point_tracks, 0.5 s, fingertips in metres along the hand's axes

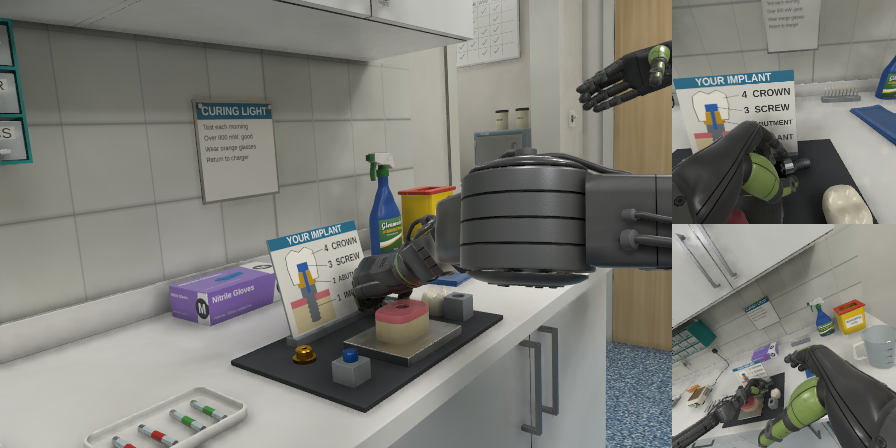R 454 -222 846, -72 57 -40, -53 -7 85, 96, tips 15 -12 123, 21 106 124, 4 106 125, -13 107 122, -28 104 102. L 81 129 865, 15 69 71, 89 22 -40, 17, tips 15 -24 125, 15 -69 126, 6 -44 74, -10 -40 66, -22 -39 60. Camera 292, -7 -99 -14
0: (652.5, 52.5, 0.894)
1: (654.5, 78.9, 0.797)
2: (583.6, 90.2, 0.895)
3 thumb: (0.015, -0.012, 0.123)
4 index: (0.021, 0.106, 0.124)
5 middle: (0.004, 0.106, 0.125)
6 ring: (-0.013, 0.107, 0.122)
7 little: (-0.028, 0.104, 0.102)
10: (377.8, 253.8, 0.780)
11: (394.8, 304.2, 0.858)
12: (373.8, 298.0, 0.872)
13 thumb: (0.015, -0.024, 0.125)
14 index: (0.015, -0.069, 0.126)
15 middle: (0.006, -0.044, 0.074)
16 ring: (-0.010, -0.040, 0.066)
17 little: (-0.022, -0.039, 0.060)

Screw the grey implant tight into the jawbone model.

0: (652.5, 52.4, 0.894)
1: (654.5, 78.9, 0.796)
2: (583.5, 90.1, 0.895)
10: (377.2, 258.2, 0.781)
11: (389.3, 306.5, 0.862)
12: (378.0, 303.0, 0.870)
13 thumb: (0.015, -0.036, 0.123)
14 index: (0.016, -0.058, 0.124)
15 middle: (0.006, -0.044, 0.072)
16 ring: (-0.010, -0.040, 0.064)
17 little: (-0.021, -0.039, 0.059)
